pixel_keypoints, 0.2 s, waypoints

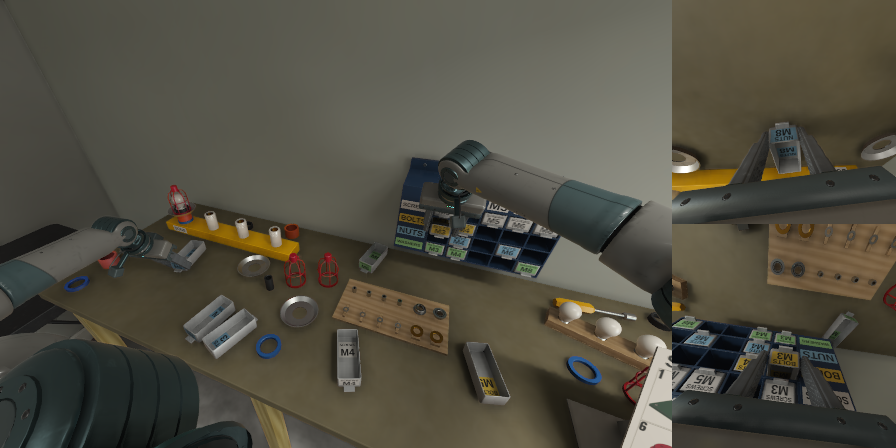R 279 12 713, 18 46 87, -94 -20 29, 61. L -520 133 884, 8 44 90, -99 -8 12, 51. Base. Head 38 34. Camera 629, 0 -83 -56

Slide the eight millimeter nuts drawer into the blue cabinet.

R612470499621510498585499501 L318540501335557500352560501 B500500500
